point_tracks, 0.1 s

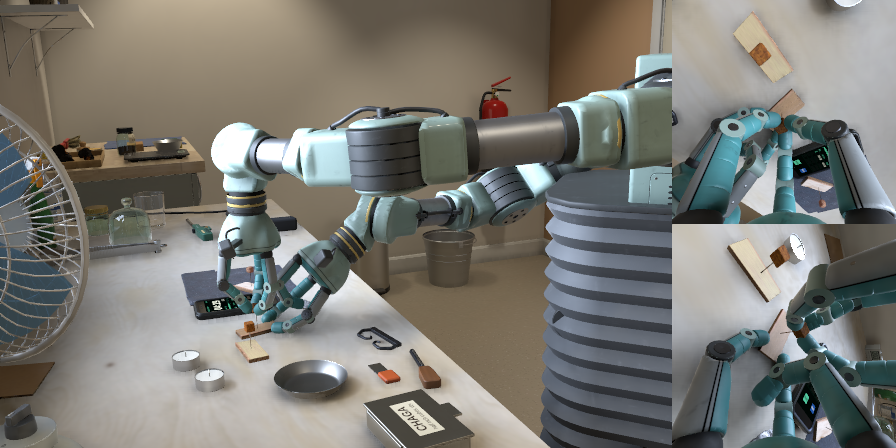R -105 143 1075, -75 65 -13, -58 -54 61, 29, tips 0 -28 148, -18 -10 95, -18 9 152. L -129 127 1053, 3 97 23, -96 10 -28, 7, tips 0 9 144, 12 -6 145, -11 -5 145. Camera 407, -4 -97 -23
0: (325.6, 262.7, 1.090)
1: (277.7, 322.0, 1.060)
2: (261.6, 302.8, 1.090)
3: (0.000, -0.028, 0.148)
4: (-0.018, -0.010, 0.095)
5: (-0.018, 0.009, 0.152)
10: (247.8, 229.5, 1.025)
11: (244.0, 304.9, 1.049)
12: (261.3, 302.6, 1.056)
13: (0.000, 0.009, 0.144)
14: (0.012, -0.006, 0.145)
15: (-0.011, -0.005, 0.145)

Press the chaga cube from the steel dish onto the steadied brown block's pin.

0: (325.6, 264.3, 1.091)
1: (277.9, 323.8, 1.061)
2: (261.9, 304.7, 1.091)
3: (0.001, -0.028, 0.148)
5: (-0.020, 0.002, 0.151)
10: (247.6, 231.3, 1.026)
11: (243.4, 306.8, 1.049)
12: (261.8, 304.3, 1.057)
13: (0.000, 0.011, 0.144)
14: (0.013, -0.007, 0.145)
15: (-0.012, -0.006, 0.145)
